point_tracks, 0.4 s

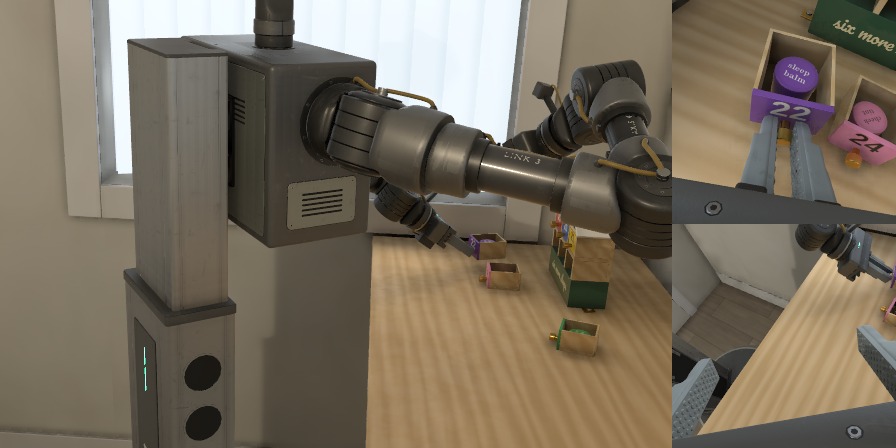R 277 -88 1418, -51 37 78, 79 -16 59, 110. L 288 55 1859, 78 51 36, 22 32 -92, 12. Base. Camera 693, 4 -95 -32
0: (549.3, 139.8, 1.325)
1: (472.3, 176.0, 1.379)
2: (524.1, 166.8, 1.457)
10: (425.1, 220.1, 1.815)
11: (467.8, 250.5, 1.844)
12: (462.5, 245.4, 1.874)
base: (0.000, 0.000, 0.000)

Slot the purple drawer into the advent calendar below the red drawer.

0: (549.2, 139.8, 1.325)
1: (472.2, 176.0, 1.380)
2: (524.0, 166.7, 1.457)
10: (431.9, 210.2, 1.810)
11: (474.5, 239.6, 1.841)
12: (471.5, 236.4, 1.860)
